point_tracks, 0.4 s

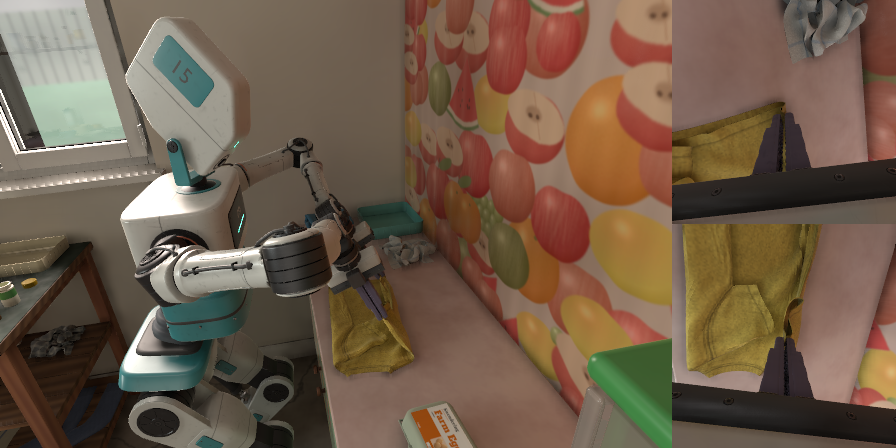R 108 215 946, 47 78 40, 88 -46 -14, 2. L 133 152 1210, 60 72 35, 80 -55 -24, 5. Base. Camera 701, -8 -90 -43
0: (357.1, 275.7, 0.898)
1: (375.4, 313.8, 0.948)
2: (383.6, 309.8, 0.945)
10: (355.4, 245.1, 1.168)
11: (381.4, 270.0, 1.207)
12: (374.7, 274.3, 1.213)
base: (0.000, 0.000, 0.000)

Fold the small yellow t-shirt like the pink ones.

0: (338.2, 288.0, 0.908)
1: (359.9, 323.5, 0.958)
2: (367.0, 319.6, 0.956)
10: (346.9, 250.2, 1.175)
11: (377.1, 271.2, 1.209)
12: (370.8, 276.5, 1.217)
